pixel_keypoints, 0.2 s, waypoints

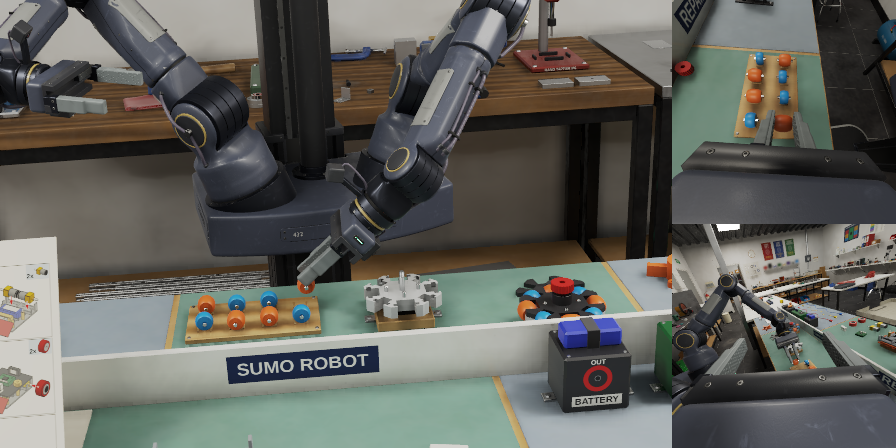R -329 -199 1584, 96 12 -26, -28 46 -84, 110. L -44 73 1604, -71 66 24, -3 -37 93, 25. Base. Camera 717, -5 -93 -37

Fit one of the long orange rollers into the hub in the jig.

R212292500301280500261325500 L555464487497535486498551489 B500500500
